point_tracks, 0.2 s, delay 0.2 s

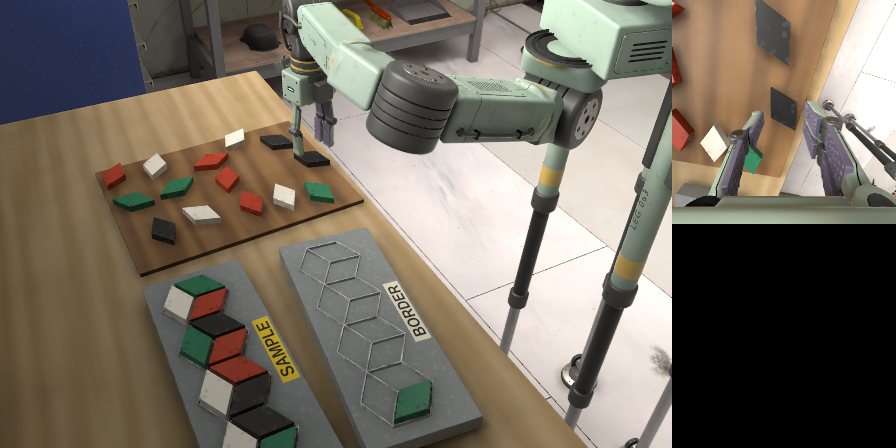R -46 -158 1231, 1 78 63, 75 -42 51, 50. Camera 712, 0 -78 -63
0: (308.4, 80.8, 1.156)
1: (295.8, 145.8, 1.213)
2: (324.4, 132.6, 1.249)

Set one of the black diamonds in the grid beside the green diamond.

0: (308.6, 87.9, 1.165)
1: (295.9, 151.9, 1.223)
2: (324.7, 138.9, 1.258)
